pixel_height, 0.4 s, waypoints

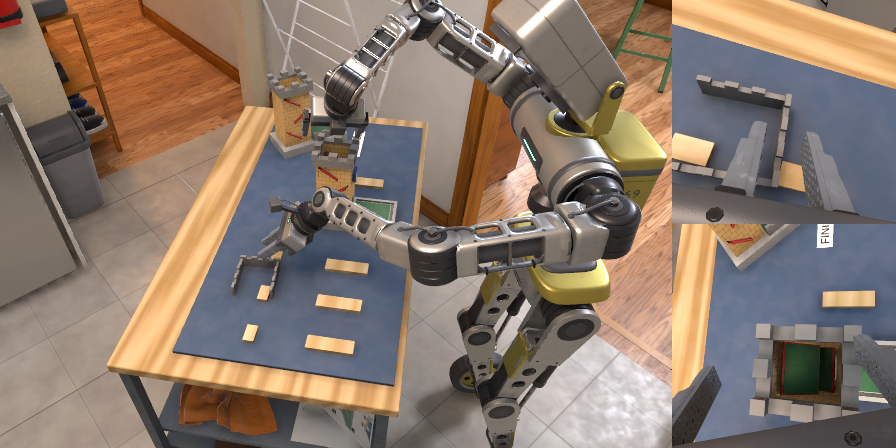R -13 735 1074, -14 85 51, 99 11 9, 110. L -163 924 890, -71 70 7, 11 1 99, 30. Base. Camera 1001, 0 69 72, 100 0 0

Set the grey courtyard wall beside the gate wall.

R328117301513454511500 L265246077 B500500500
